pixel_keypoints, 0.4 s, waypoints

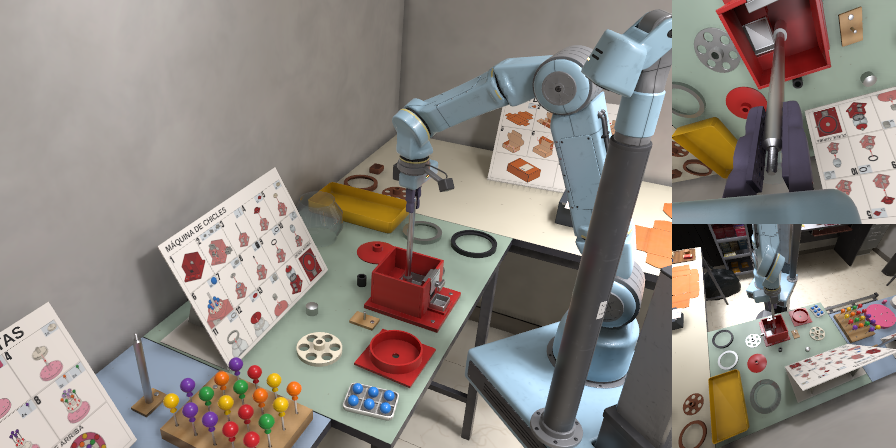R 167 -40 1368, 1 87 50, -59 40 -70, 13. Base. Camera 918, 0 -86 -50

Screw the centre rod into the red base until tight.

R576396503576469495568471511 B500500500
